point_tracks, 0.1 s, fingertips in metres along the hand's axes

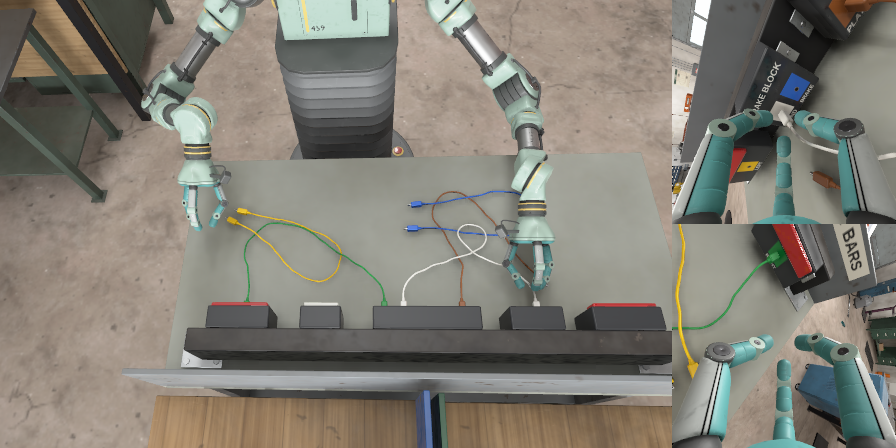R -314 -4 1126, -1 97 25, -91 9 -40, 29, tips 0 -23 147, 19 11 147, -20 11 147. L 435 132 1069, -1 100 -2, -81 0 58, 30, tips 0 23 146, 20 -12 146, -20 -12 146. Base. Camera 1988, -7 -42 -90
0: (198.0, 170.2, 1.097)
1: (211.8, 220.3, 1.136)
2: (190.3, 222.2, 1.117)
3 thumb: (0.000, -0.023, 0.147)
4 index: (0.019, 0.011, 0.147)
5 middle: (-0.020, 0.011, 0.147)
10: (530.9, 228.4, 1.072)
11: (519.1, 281.6, 1.084)
12: (542.6, 283.1, 1.055)
13 thumb: (0.000, 0.023, 0.146)
14 index: (0.020, -0.012, 0.146)
15 middle: (-0.020, -0.012, 0.146)
base: (0.000, 0.000, 0.000)

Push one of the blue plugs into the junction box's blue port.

0: (198.1, 170.2, 1.096)
1: (212.0, 220.2, 1.136)
2: (190.5, 222.2, 1.116)
3 thumb: (0.000, -0.022, 0.147)
4 index: (0.020, 0.012, 0.147)
5 middle: (-0.020, 0.012, 0.147)
10: (528.6, 216.2, 1.075)
11: (507.1, 266.3, 1.095)
12: (528.9, 271.2, 1.062)
13 thumb: (0.000, 0.022, 0.146)
14 index: (0.020, -0.011, 0.146)
